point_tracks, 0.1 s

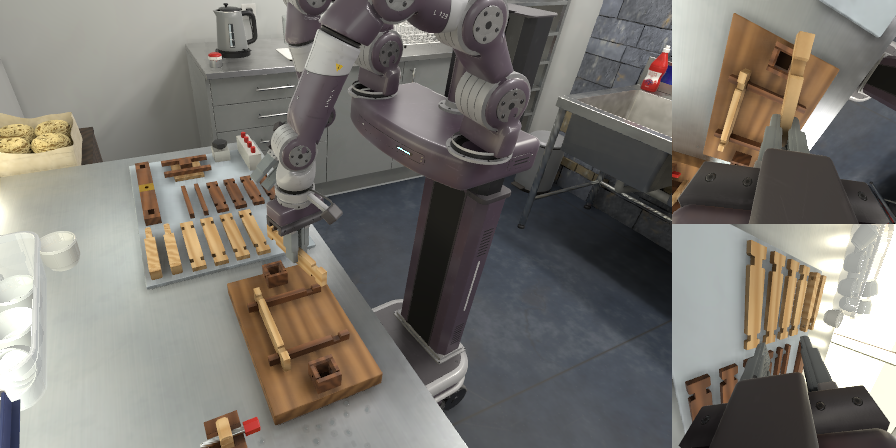R -185 -110 1068, -65 76 4, -38 -29 -88, 42. L -77 55 827, -4 81 58, 78 -34 53, 11. Base. Camera 673, 4 -81 -58
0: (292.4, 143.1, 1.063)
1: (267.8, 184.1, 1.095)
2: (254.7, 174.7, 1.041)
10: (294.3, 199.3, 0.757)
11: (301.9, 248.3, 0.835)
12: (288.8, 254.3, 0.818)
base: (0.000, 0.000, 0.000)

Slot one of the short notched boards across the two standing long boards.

0: (286.0, 134.9, 1.085)
1: (269.7, 175.5, 1.143)
2: (253.1, 170.2, 1.092)
10: (303.6, 211.3, 0.746)
11: (308.5, 261.1, 0.821)
12: (299.6, 264.7, 0.811)
